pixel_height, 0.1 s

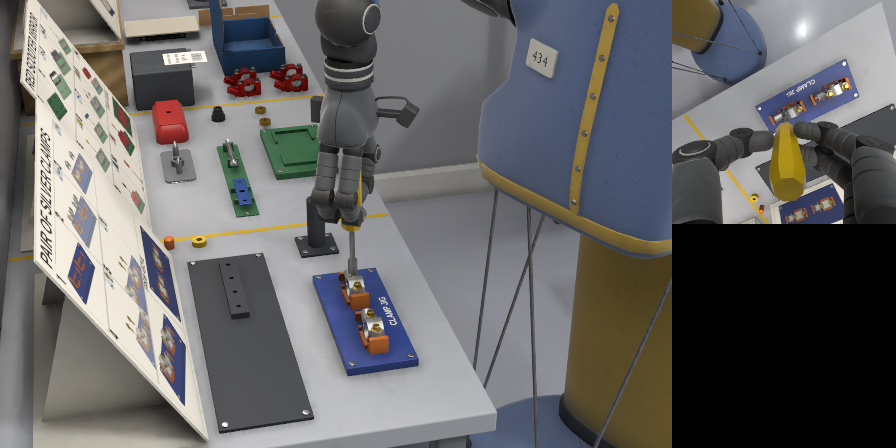R 9 678 1241, 1 100 -1, -33 0 -95, 20, tips 0 -22 158, 15 20 160, -15 20 160. Base. Camera 813, -1 49 87, 100 2 0

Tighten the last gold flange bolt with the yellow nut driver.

R351210134500480500506t500496500i500504500m500504500 B500500500
